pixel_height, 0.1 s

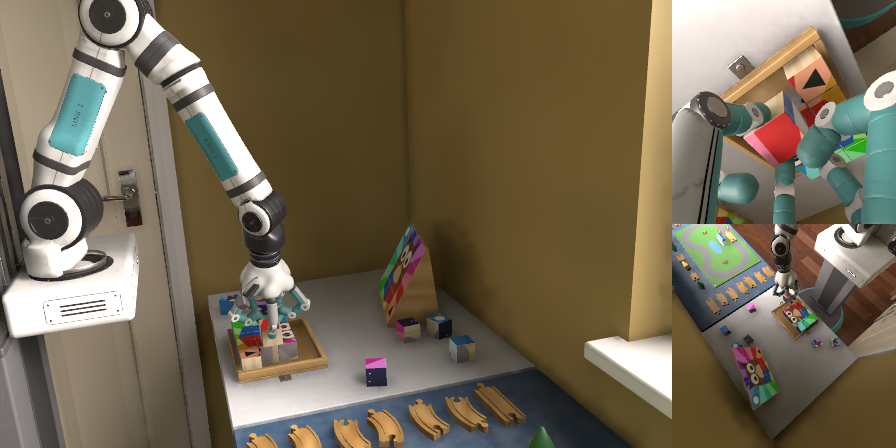R -165 520 1166, -6 97 25, -25 -26 93, 37, tips 0 -31 147, 26 -8 108, 13 20 148, -13 20 148, -25 -8 108. Base. Camera 631, -2 27 96, 100 6 0

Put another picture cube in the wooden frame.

R268322109500500500485t500513494i500500500m499489496r501490496l500500500 B500500500
